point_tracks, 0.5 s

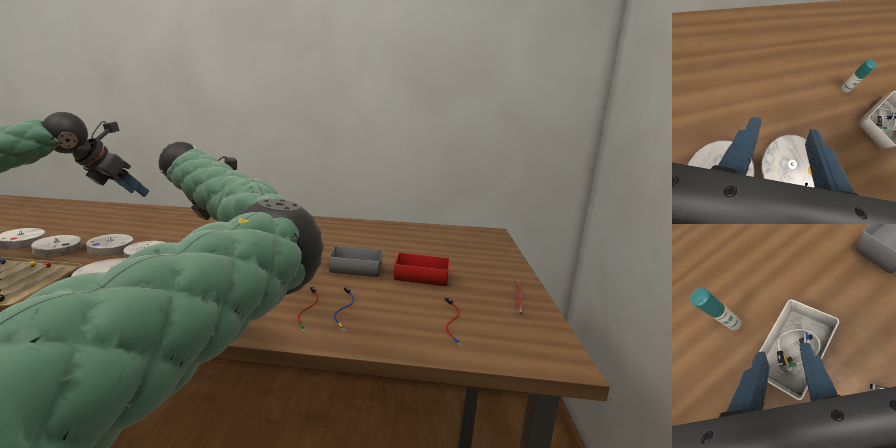R -240 5 1120, 39 63 67, 75 21 -63, 34. L -492 -86 1167, 43 53 73, 78 20 -60, 48. Camera 432, 3 -96 -29
0: (204.5, 190.9, 1.039)
1: (226.6, 222.9, 1.137)
2: (240.6, 227.7, 1.103)
10: (96.7, 157.6, 1.079)
11: (142.9, 190.3, 1.146)
12: (128.4, 186.0, 1.187)

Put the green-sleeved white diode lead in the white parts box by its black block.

0: (194.3, 176.6, 0.960)
1: (216.8, 211.5, 1.062)
2: (236.1, 217.7, 1.019)
10: (96.7, 157.5, 1.079)
11: (143.0, 190.2, 1.146)
12: (128.5, 185.9, 1.187)
